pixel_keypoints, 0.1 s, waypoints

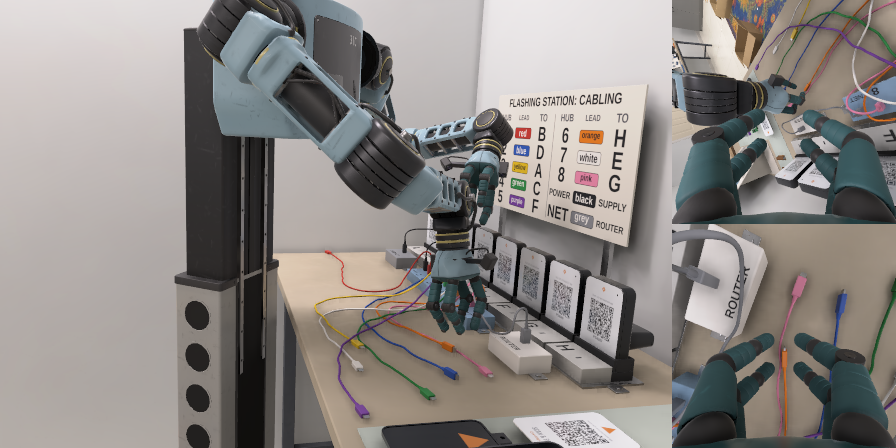R 220 177 1012, 8 100 2, -81 8 -58, 20, tips 19 -18 131, 19 19 131, -19 18 131, -19 -19 131. L 270 -29 1115, -32 80 -51, 27 59 76, 38, tips 18 27 131, 19 -27 131, -19 -28 131, -19 27 131. Base. Camera 407, 3 -98 -18

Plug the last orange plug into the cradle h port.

R611563509626661495616665503t500504499i500493498m500493498r500507498 L646409499636489498635465502i500501500m500500500r500499500 B500500500
